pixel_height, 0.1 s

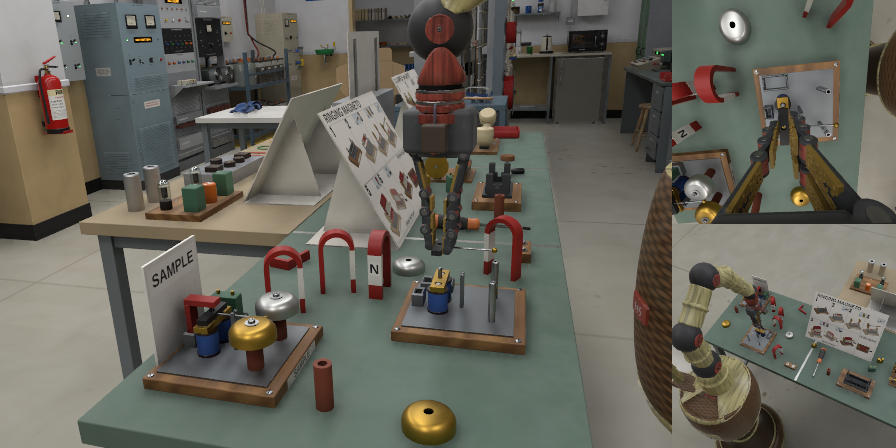R 134 275 780, 1 100 0, 94 -1 -34, 13. Base. Camera 400, -1 31 95, 100 5 0

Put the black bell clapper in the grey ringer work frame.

R438245110499495501487 B500500500
